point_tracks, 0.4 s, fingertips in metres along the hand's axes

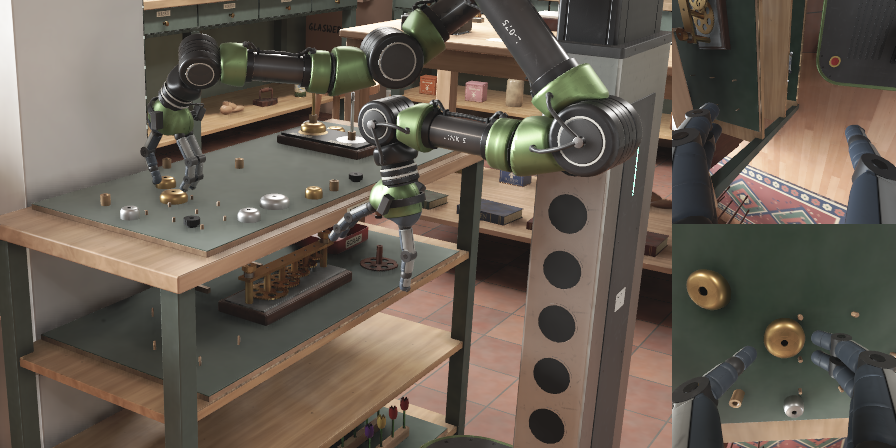R -302 -83 1870, -2 95 30, 85 17 -49, 57, tips 0 -38 145, 12 37 147, -12 36 146. L 60 54 1681, -33 80 50, 73 56 -40, 126, tips 0 75 145, 12 -74 147, -12 -74 147. Base. Camera 565, 3 -95 -31
0: (169.3, 114.2, 1.834)
1: (155.6, 175.1, 1.889)
2: (187.9, 181.3, 1.851)
3 thumb: (0.000, -0.038, 0.145)
4 index: (0.012, 0.037, 0.147)
5 middle: (-0.012, 0.036, 0.146)
10: (397.3, 197.1, 1.620)
11: (404.2, 281.1, 1.652)
12: (338.7, 231.0, 1.710)
13 thumb: (0.000, 0.075, 0.145)
14 index: (0.012, -0.074, 0.147)
15 middle: (-0.012, -0.074, 0.147)
base: (0.000, 0.000, 0.000)

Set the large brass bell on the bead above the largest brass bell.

0: (169.5, 128.7, 1.842)
1: (155.7, 189.0, 1.897)
2: (188.1, 195.5, 1.859)
10: (397.3, 197.1, 1.621)
11: (404.2, 281.1, 1.652)
12: (338.6, 231.0, 1.710)
